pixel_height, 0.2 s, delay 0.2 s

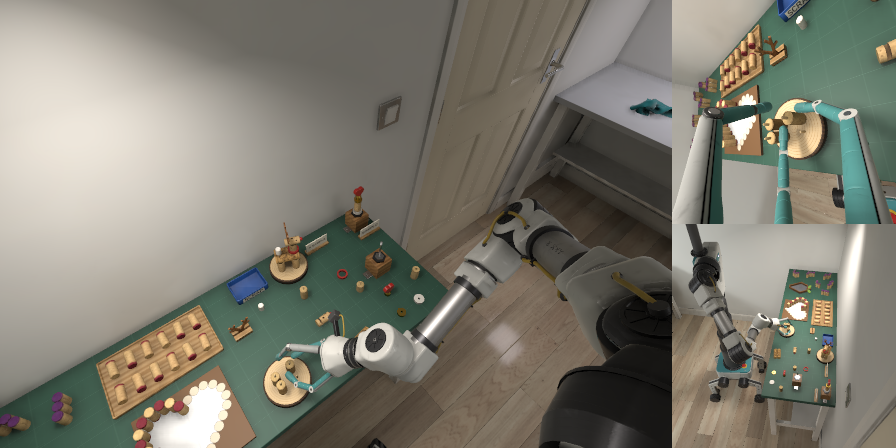R -113 869 307, -73 67 15, 66 74 -13, 39, tips 0 -27 200, 21 13 200, -23 12 200. Base. Camera 940, 0 76 65, 100 0 0

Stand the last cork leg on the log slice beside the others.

R287341124500502500499t500502500i501501500m501501500
